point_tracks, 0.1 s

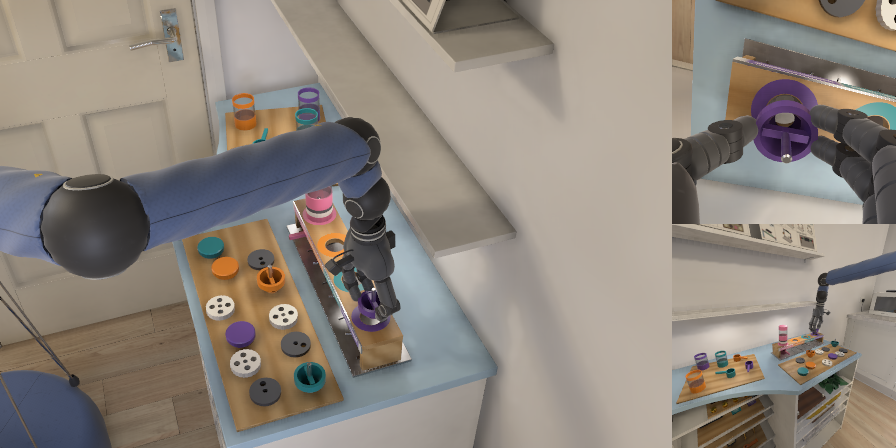R 66 141 1389, 7 70 71, -49 -59 64, 45, tips 0 -34 176, 15 31 178, -15 35 178. Camera 1152, -1 -75 -66
0: (368.6, 255.5, 1.304)
1: (380.1, 311.1, 1.368)
2: (361.7, 288.0, 1.410)
3: (0.000, -0.034, 0.176)
4: (0.015, 0.031, 0.178)
5: (-0.015, 0.035, 0.178)

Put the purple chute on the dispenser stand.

0: (368.6, 258.0, 1.309)
1: (377.8, 310.6, 1.378)
2: (363.8, 292.9, 1.409)
3: (0.000, -0.007, 0.166)
4: (0.015, 0.012, 0.172)
5: (-0.015, 0.012, 0.172)
